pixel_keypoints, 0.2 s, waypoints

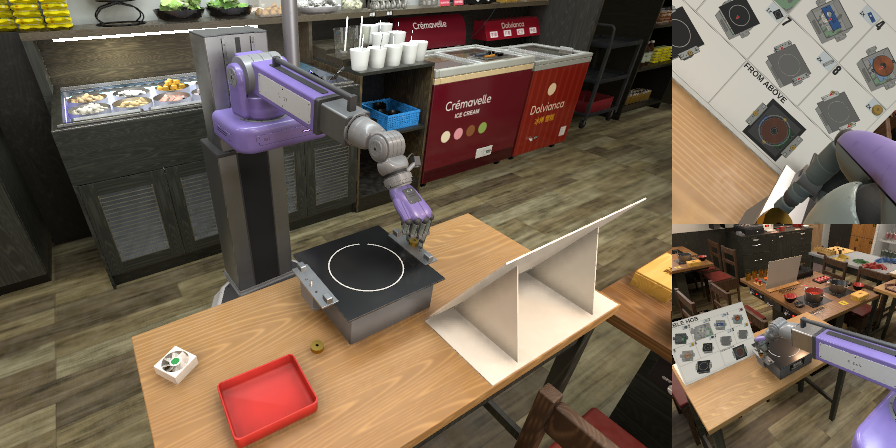R 188 37 966, -2 84 54, 56 46 -69, 4, tips 16 31 122, 16 67 123, 7 32 71, -8 29 65, -16 31 56. Base. Camera 668, 0 -84 -54

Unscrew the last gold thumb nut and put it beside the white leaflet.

R582456499573520494580523505t501513496i501487498m500500500r500500498l501500501
